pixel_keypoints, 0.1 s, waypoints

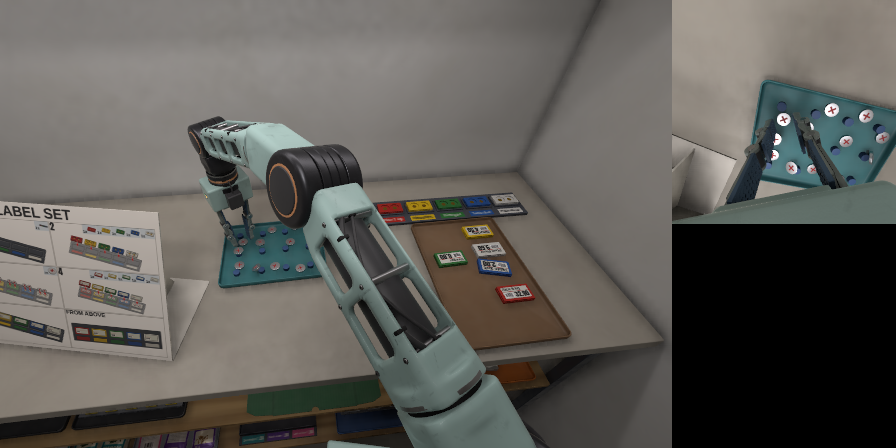R -247 27 824, 0 71 70, 80 -42 42, 32. Base. Camera 638, 0 -71 -70

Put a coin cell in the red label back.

R395468511396526511415513510 B500500500
